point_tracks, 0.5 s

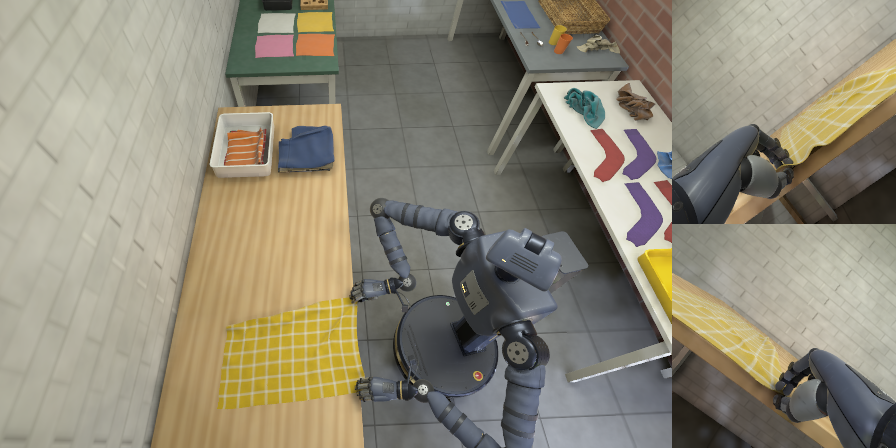R 81 313 1474, -63 49 60, -76 -24 -60, 5, tips 15 38 124, 21 58 125, 4 59 126, -13 54 122, -28 56 109. L 92 585 1305, -64 37 67, 77 38 52, 0, tips 15 -42 123, 21 -56 125, 4 -58 125, -13 -54 122, -28 -56 110. Base. Camera 1423, -1 -53 -85
0: (375.3, 288.5, 1.402)
1: (356.9, 299.9, 1.482)
2: (352.5, 299.2, 1.467)
3: (0.015, 0.038, 0.124)
4: (0.021, 0.058, 0.125)
5: (0.004, 0.059, 0.126)
6: (-0.013, 0.054, 0.122)
7: (-0.028, 0.056, 0.109)
10: (384.6, 382.0, 1.224)
11: (362.4, 385.0, 1.310)
12: (358.3, 384.1, 1.299)
13: (0.015, -0.042, 0.123)
14: (0.021, -0.056, 0.125)
15: (0.004, -0.058, 0.125)
16: (-0.013, -0.054, 0.122)
17: (-0.028, -0.056, 0.110)
base: (0.000, 0.000, 0.000)

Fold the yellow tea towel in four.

0: (375.5, 288.3, 1.400)
1: (356.7, 299.6, 1.478)
2: (353.2, 299.0, 1.466)
3: (0.015, 0.046, 0.124)
4: (0.021, 0.048, 0.125)
5: (0.004, 0.050, 0.125)
6: (-0.013, 0.048, 0.122)
7: (-0.027, 0.049, 0.109)
10: (384.4, 382.1, 1.222)
11: (362.2, 385.1, 1.308)
12: (358.2, 384.3, 1.298)
13: (0.017, -0.054, 0.118)
14: (0.020, -0.047, 0.122)
15: (0.004, -0.054, 0.123)
16: (-0.013, -0.052, 0.122)
17: (-0.028, -0.054, 0.110)
